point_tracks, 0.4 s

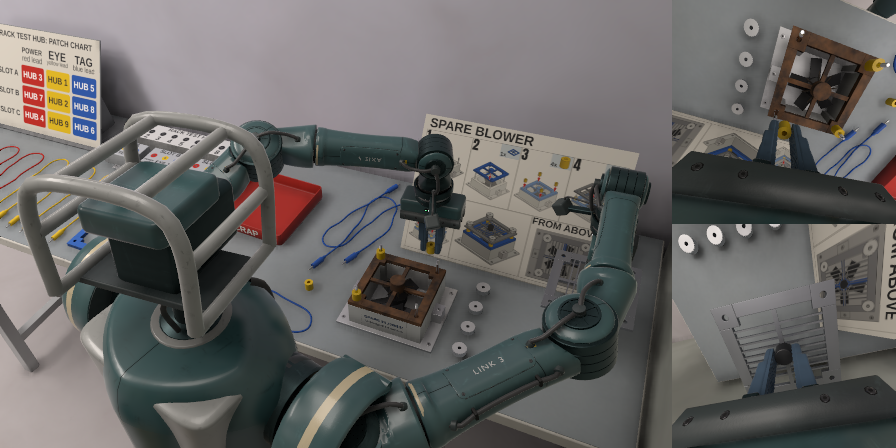R 456 100 1084, 7 74 67, 43 -63 65, 22. L 184 40 1184, 8 74 66, -93 -19 32, 17. Base. Camera 968, -7 -75 -66
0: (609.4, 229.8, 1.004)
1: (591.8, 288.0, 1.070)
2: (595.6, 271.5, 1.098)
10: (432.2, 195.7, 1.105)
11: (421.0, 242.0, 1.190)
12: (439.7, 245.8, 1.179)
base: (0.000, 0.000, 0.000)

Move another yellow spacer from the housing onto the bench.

0: (608.9, 229.2, 1.003)
1: (591.8, 285.7, 1.073)
2: (594.8, 272.6, 1.095)
10: (380.1, 188.2, 1.122)
11: (374.2, 234.7, 1.206)
12: (389.3, 237.8, 1.197)
